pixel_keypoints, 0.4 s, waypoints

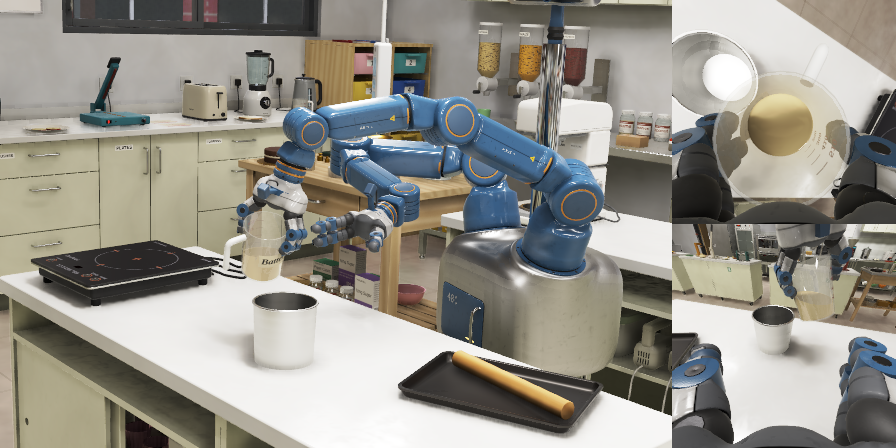R 24 32 2012, -59 37 -72, -80 -16 58, 115, tips 0 -72 116, 15 70 118, -15 70 118. L -133 20 1882, -35 92 19, -86 -39 31, 77, tips 0 50 116, 16 -50 117, -15 -48 117. Camera 650, 4 -98 -21

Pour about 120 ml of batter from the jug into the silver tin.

R542490500t500500500i500500500m500500500 L457421493419497488458519501t500480497i499518498m502517498
